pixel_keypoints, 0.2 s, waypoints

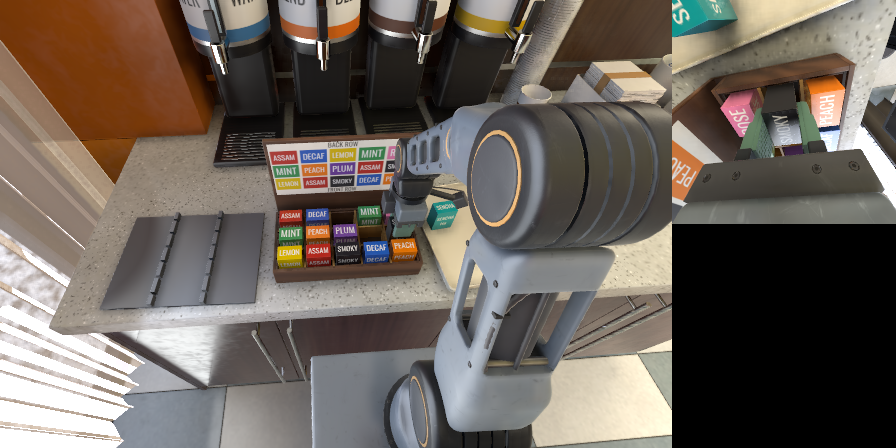R 141 0 700, 0 60 80, 6 80 -60, 32. Base. Head -4 53. Camera 646, 0 -60 -80

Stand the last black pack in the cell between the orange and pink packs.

R572452524560494517563518524 B500500500
